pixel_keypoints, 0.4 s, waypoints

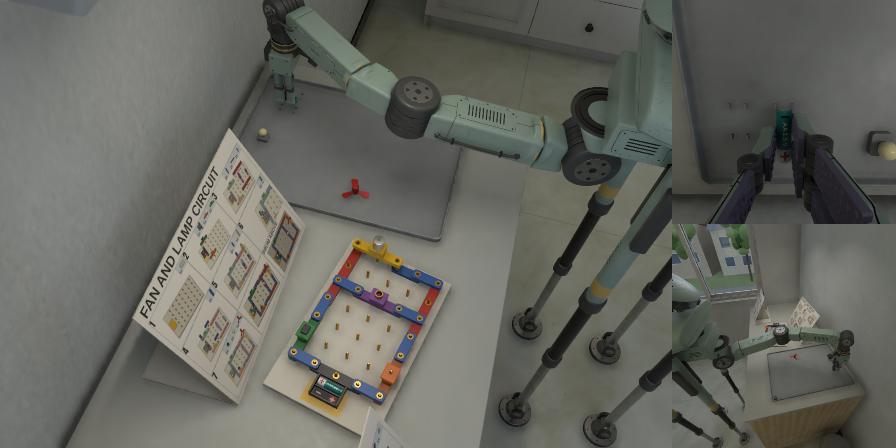R -117 -316 1648, -3 57 82, -28 78 -56, 13. Base. Camera 1227, 3 -58 -82

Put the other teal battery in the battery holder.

R450242482454296482450306484
